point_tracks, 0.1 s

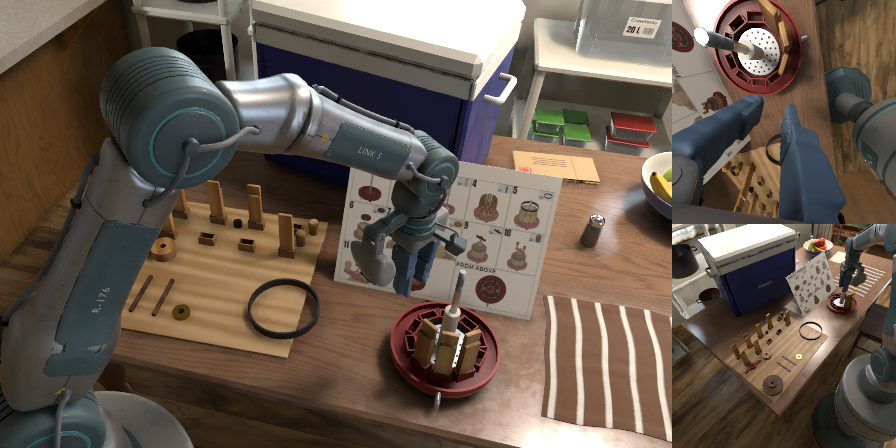R 114 103 962, -3 74 67, -73 44 -52, 27. Base. Camera 1706, 2 -74 -67
0: (411.3, 231.6, 0.881)
1: (412.2, 277.2, 0.974)
2: (393.7, 291.1, 0.949)
base: (0.000, 0.000, 0.000)

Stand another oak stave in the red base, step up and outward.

0: (378.4, 213.5, 0.910)
1: (381.5, 259.1, 1.003)
2: (364.0, 272.9, 0.977)
